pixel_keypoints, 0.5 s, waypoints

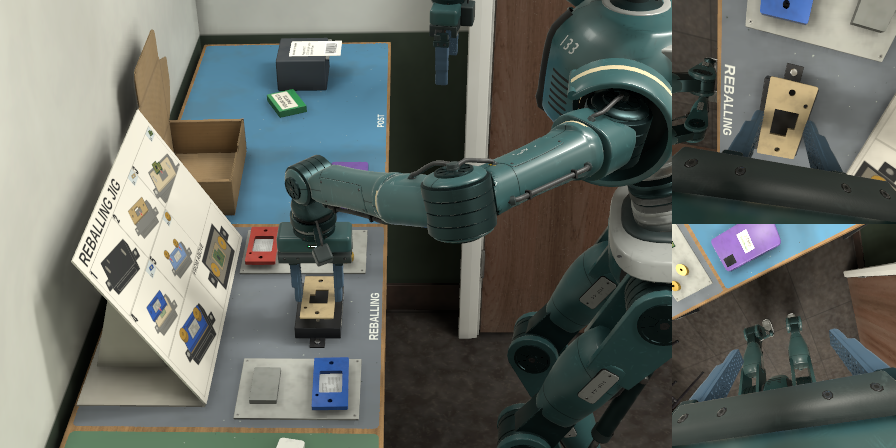R 196 -285 1856, 4 82 57, 23 -56 80, 110. L -27 107 1649, 4 82 57, -100 0 7, 51. Base. Camera 1929, -4 -82 -57

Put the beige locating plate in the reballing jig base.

R610163500 L477509511463601510500601511 B500500500
